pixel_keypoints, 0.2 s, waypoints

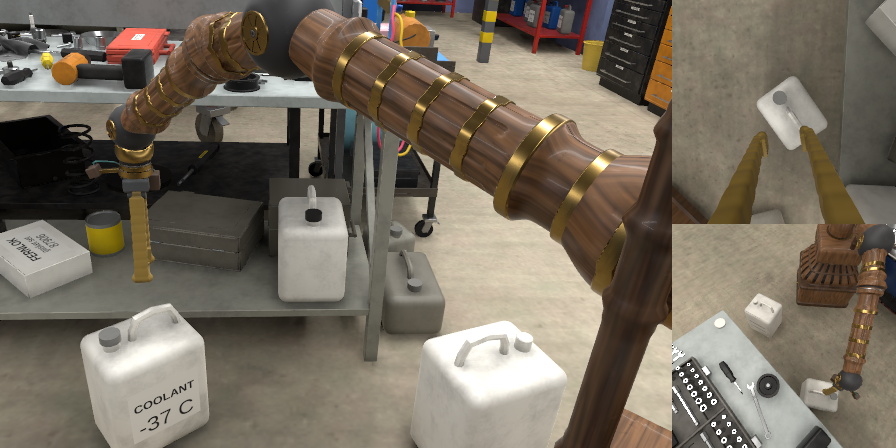R -435 92 1320, -7 91 42, -23 -42 88, 65. Camera 1230, 5 -89 -46

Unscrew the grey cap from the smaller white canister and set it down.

R287517504286602503295574505
